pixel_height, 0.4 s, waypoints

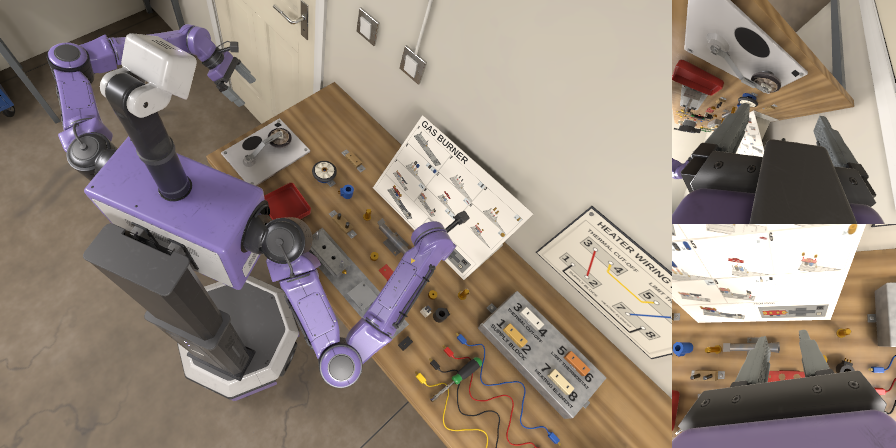R 345 1054 487, 34 85 40, 76 1 -66, 42. L -224 1077 1015, 62 77 -16, 25 0 97, 94. Base. Camera 1250, 6 89 45, 100 -7 0

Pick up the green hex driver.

R457293194486510514499 L244090173 B500500500
